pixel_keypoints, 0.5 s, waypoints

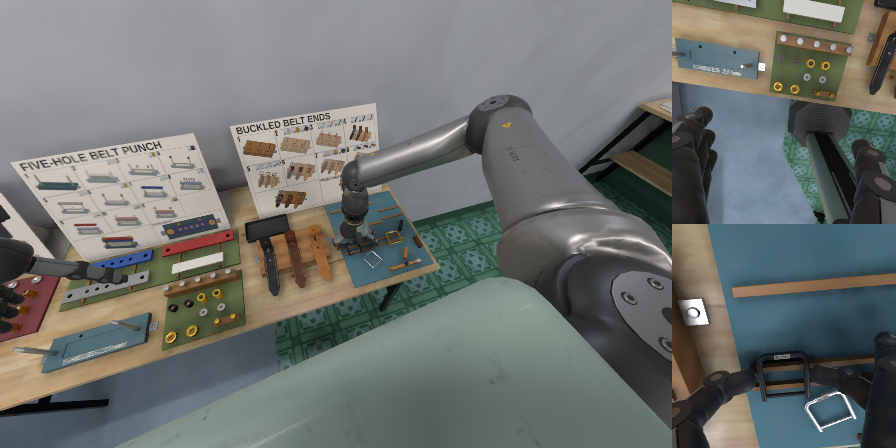R 60 73 792, 4 59 81, 95 -26 15, 46, tips 0 -33 129, 23 88 141, 0 30 131, -23 84 142. L -443 113 362, 0 59 81, 93 -30 22, 126, tips 0 76 145, 23 -74 147, 0 -74 147, -23 -74 147. Base. Head -22 54. Camera 708, 0 -59 -81

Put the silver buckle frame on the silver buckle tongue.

R517500500506534499525525501t500497501i500500500m500503500r500499500 L135552501279579501171629500 B500500500 E501500
